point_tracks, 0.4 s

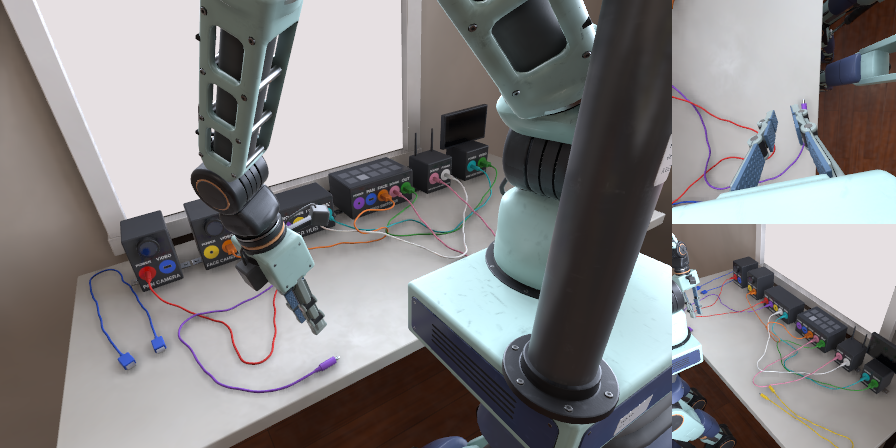R -45 148 631, 28 72 63, 67 33 -67, 27. Base. Camera 1303, -10 -86 -50
0: (280.1, 266.1, 0.555)
1: (298.4, 307.9, 0.646)
2: (316.5, 321.9, 0.615)
base: (0.000, 0.000, 0.000)

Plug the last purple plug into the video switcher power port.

0: (293.5, 288.7, 0.542)
1: (314.2, 329.0, 0.631)
2: (329.9, 346.7, 0.596)
